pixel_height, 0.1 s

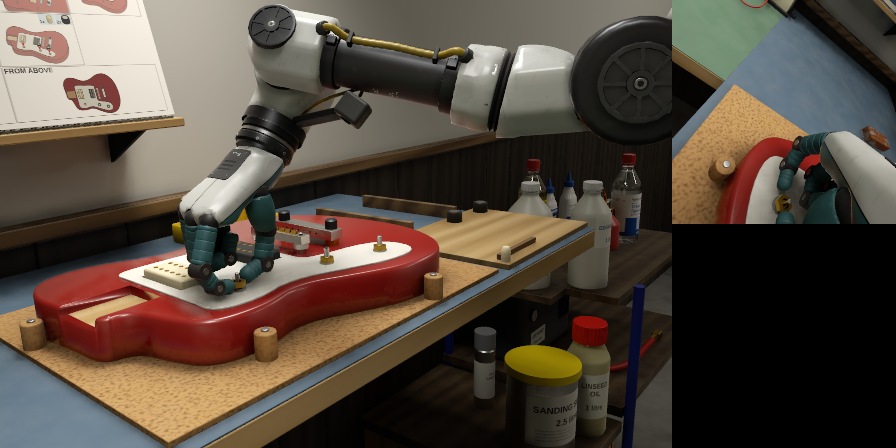R -105 206 584, 1 100 0, -73 0 -68, 6, tips 13 32 106, 24 62 108, 7 44 70, -10 41 62, -22 41 57. Base. Camera 258, -1 24 97, 100 4 0

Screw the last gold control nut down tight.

R235289052500500500495t494503500i504495500m500500499r500500500l500500500 B500500500
